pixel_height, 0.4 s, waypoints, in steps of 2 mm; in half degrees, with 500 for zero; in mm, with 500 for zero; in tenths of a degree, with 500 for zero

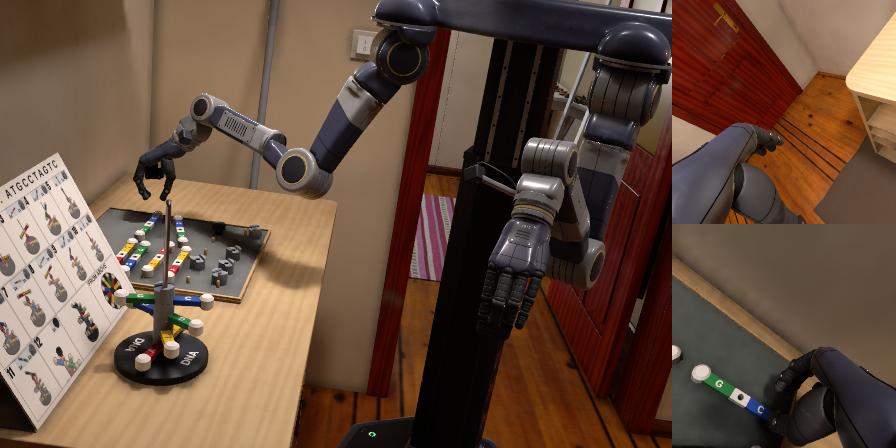R -349 583 1601, 0 100 0, -100 0 7, 22, tips 15 29 124, 23 66 126, 6 66 126, -10 40 66, -21 39 60. L 292 466 952, 0 100 0, 41 0 91, 96, tips 15 12 123, 21 -106 124, 4 -106 125, -13 -107 122, -28 -104 102. Base. Camera 1417, 4 35 93, 99 -12 0

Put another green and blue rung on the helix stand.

R152218387500500500501t500500500i500500500m500500500r500500499l500500500 L494310475500500500500 B500500500
